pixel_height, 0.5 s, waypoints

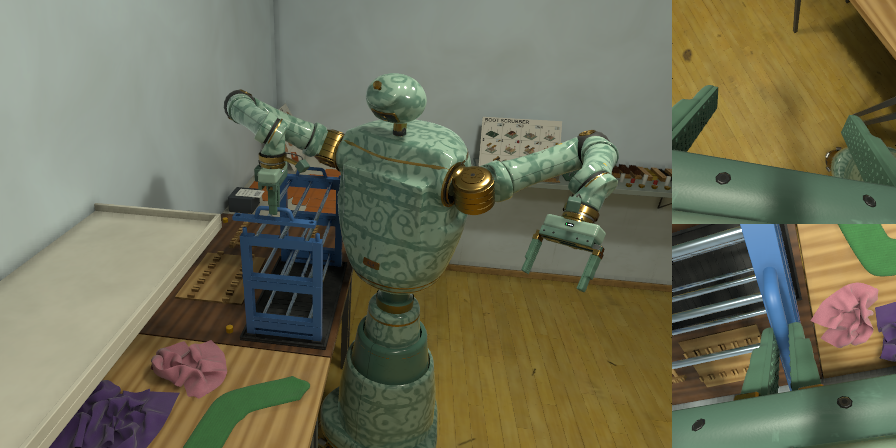R -152 574 1205, -1 100 0, -17 0 -99, 11. L 457 563 882, -41 78 -48, -62 15 77, 110. Base. Camera 1004, 1 46 89, 100 -2 0

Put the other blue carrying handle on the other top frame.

R279213417500500499489 L552275441501501500500 B500500501
